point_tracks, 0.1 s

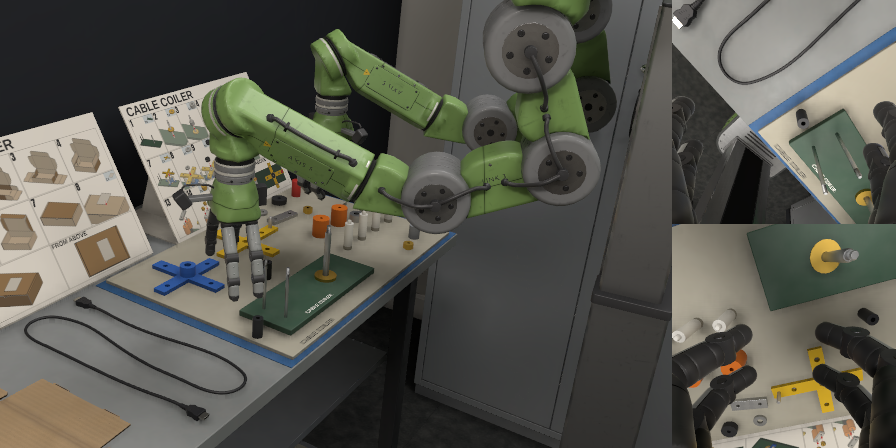R -18 -72 1540, -6 91 40, -70 24 -67, 45, tips 18 -30 146, 18 31 146, -18 31 146, -18 -31 147. L -159 68 1236, -7 91 41, -37 -41 84, 126, tips 18 74 147, 18 -74 147, -18 -74 147, -18 74 147. Base. Camera 737, 7 -91 -41
0: (329.3, 125.5, 1.492)
1: (337.4, 181.9, 1.562)
2: (313.2, 189.2, 1.518)
3: (0.018, -0.030, 0.146)
4: (0.018, 0.031, 0.146)
5: (-0.018, 0.031, 0.146)
6: (-0.018, -0.031, 0.147)
10: (233.2, 195.1, 1.187)
11: (220.5, 246.4, 1.297)
12: (245.0, 289.3, 1.175)
13: (0.018, 0.074, 0.147)
14: (0.018, -0.074, 0.147)
15: (-0.018, -0.074, 0.147)
16: (-0.018, 0.074, 0.147)
base: (0.000, 0.000, 0.000)

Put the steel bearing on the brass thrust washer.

0: (331.8, 124.6, 1.546)
1: (341.6, 180.0, 1.613)
2: (313.7, 184.8, 1.579)
3: (0.019, -0.031, 0.147)
4: (0.018, 0.032, 0.146)
6: (-0.018, -0.030, 0.147)
10: (233.2, 195.0, 1.187)
11: (220.4, 246.4, 1.298)
12: (245.0, 289.2, 1.175)
